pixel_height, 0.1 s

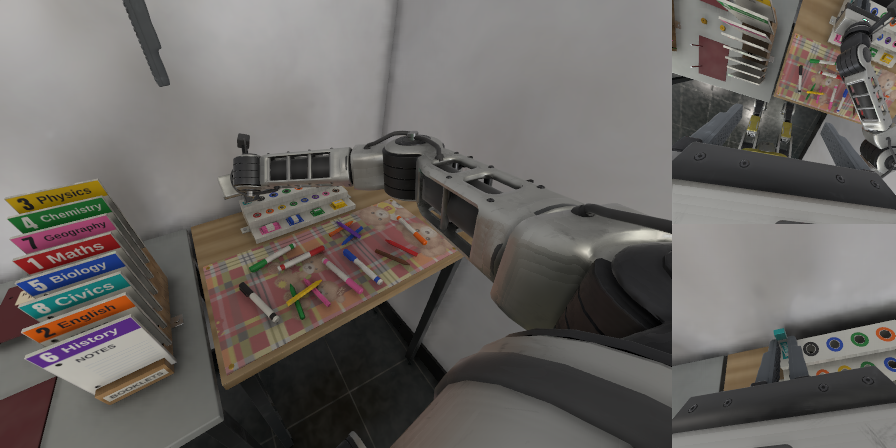R -244 348 562, -41 58 70, 87 0 50, 12. L -220 40 241, 0 100 0, 81 0 58, 110. Base. Head -36 40. Camera 460, 0 64 77, 100 0 0

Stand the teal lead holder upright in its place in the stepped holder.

R243188110500500500497 B500500500 E500499
